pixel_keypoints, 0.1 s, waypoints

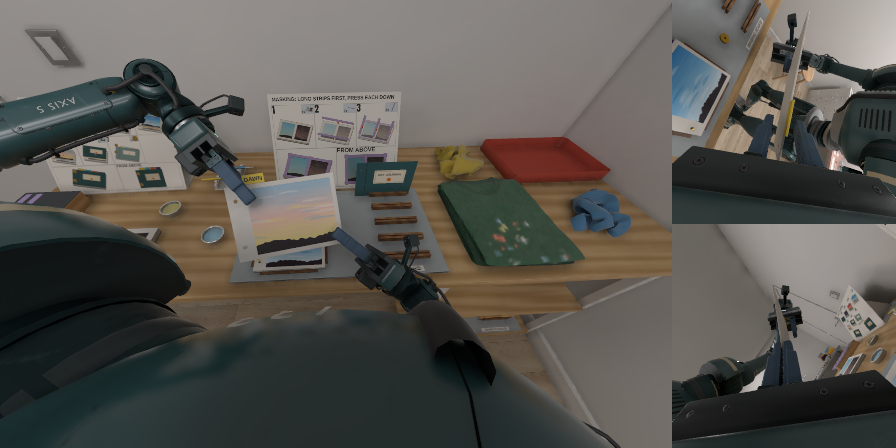R 5 20 413, -77 -61 -19, -16 -9 98, 1. L -147 -47 380, 62 77 17, 17 9 -98, 30. Base. Head 22 50. Camera 537, 0 -64 -77

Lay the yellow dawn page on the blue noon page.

R552583504505528532504526519 L346344486394432486402436488 B500500500 E496498
